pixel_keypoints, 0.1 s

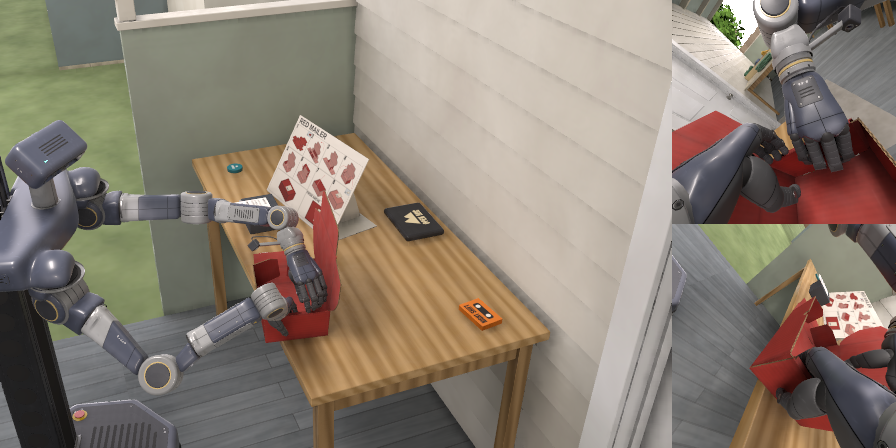R -135 289 1953, 33 76 57, -26 -51 82, 4, tips 16 46 121, 21 65 124, 4 65 124, -13 64 121, -27 66 109. L -81 211 1965, 15 91 39, -39 -31 87, 45, tips 15 -16 124, 21 -77 125, 4 -75 125, -12 -77 121, -28 -79 109. Base. Camera 2085, 0 -85 -52

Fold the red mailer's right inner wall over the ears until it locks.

R432613500450663502448656499t501516492i500487496m500490496r500498500l500499500 L461560501464610504473626500t500500500i501501500m500494502r500499500l500500500 B500500500
